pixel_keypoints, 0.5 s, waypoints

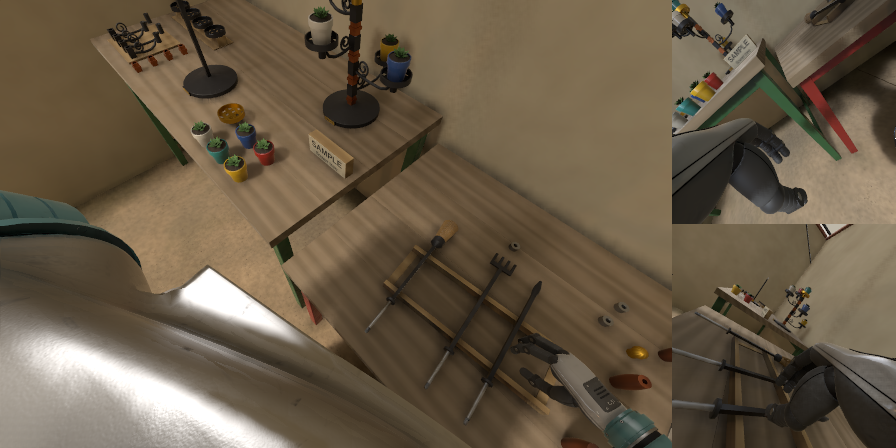R 361 265 530, -25 15 96, -24 -97 9, 28, tips 15 26 124, 21 68 125, 4 69 125. L -349 216 671, 0 52 85, -54 72 -44, 49, tips 15 -15 124, 21 -79 126, 4 -79 125. Base. Head 33 59. Camera 1296, 0 -52 -85

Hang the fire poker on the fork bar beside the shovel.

R724690531689709500667679520t500500500i499500500m500500500 Lt500501500i500500500m500500500 B500500500
